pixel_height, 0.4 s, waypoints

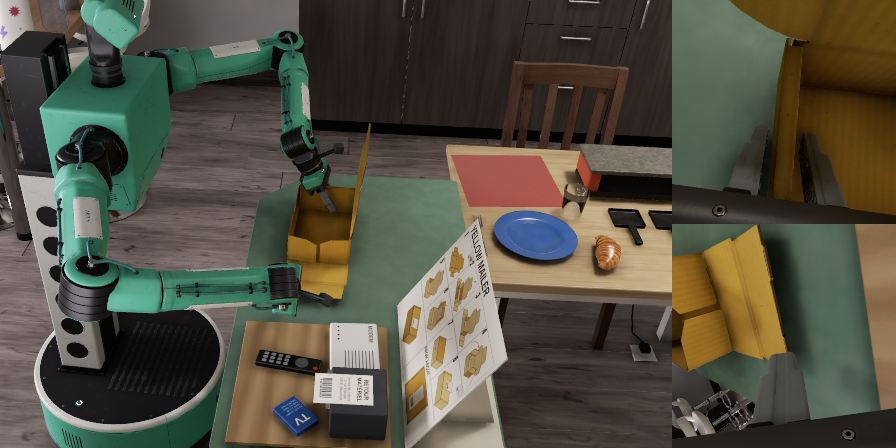R -50 1149 1330, 11 71 70, -9 71 -70, 0. L 42 1180 1745, 49 87 -8, -15 0 -99, 26. Base. Camera 1208, 2 58 81, 100 -4 0

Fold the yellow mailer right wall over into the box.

R307296020 L333206017500499498500 B500500500
